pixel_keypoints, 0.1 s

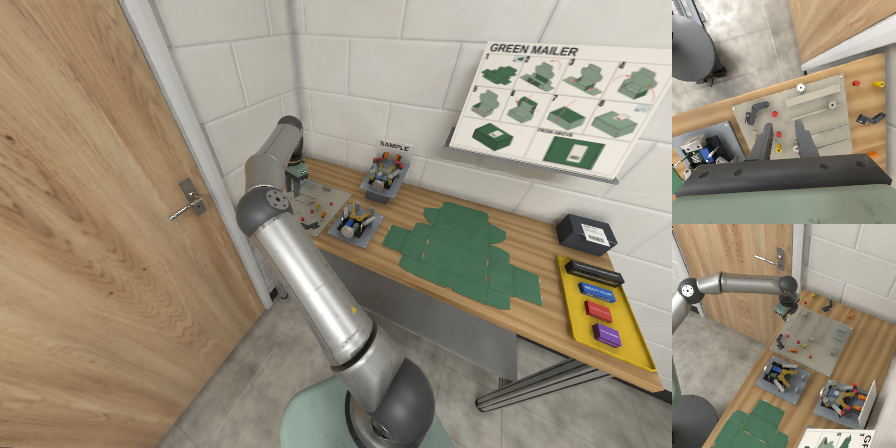R -158 -119 816, -10 71 70, -77 -50 40, 31. Base. Head -21 44. Camera 627, 0 -72 -69

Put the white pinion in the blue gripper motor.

R441417523451462523439455517 E501500
